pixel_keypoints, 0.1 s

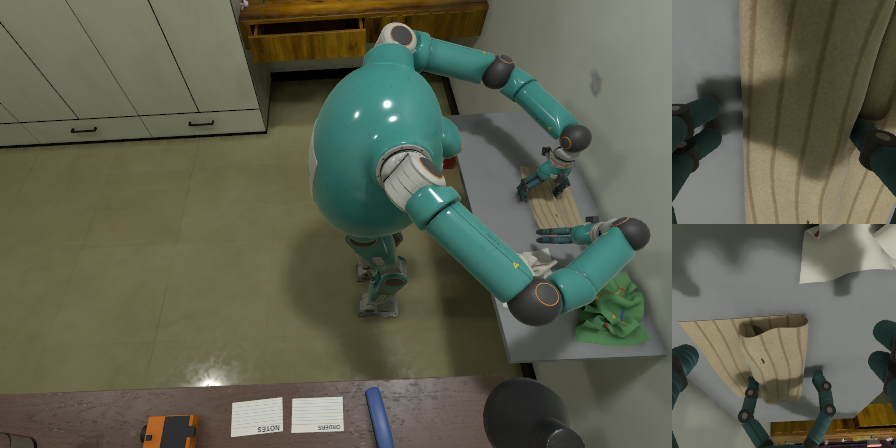R 636 31 1048, 3 4 100, -100 4 2, 118, tips 0 -68 145, 12 67 146, -12 67 147. L 638 -95 1190, 4 55 84, 100 -4 -2, 88, tips 0 53 146, 12 -51 147, -12 -51 146. Base. Camera 1840, -5 -53 -85

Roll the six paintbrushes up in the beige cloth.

R755515500754514500700517500t500500500i500500500m500500500 L715415500714452500683455500t500499500i500499500m500500500
